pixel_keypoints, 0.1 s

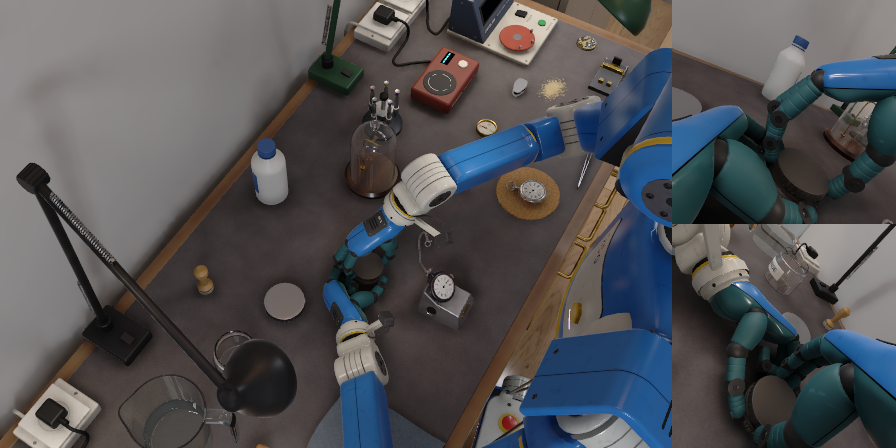R 58 74 1458, 1 54 84, -96 25 -15, 51, tips 14 13 124, 24 79 125, 7 79 125. L 51 88 1475, 49 -49 72, 85 44 -28, 36, tips 15 -10 124, 15 -76 125, 6 -45 62. Camera 1309, -1 -53 -85

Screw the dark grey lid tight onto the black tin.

R532507501546558498516561504t505535492i498484498m499483496 L494625500536577502517562499t502472495i503526493m500500500
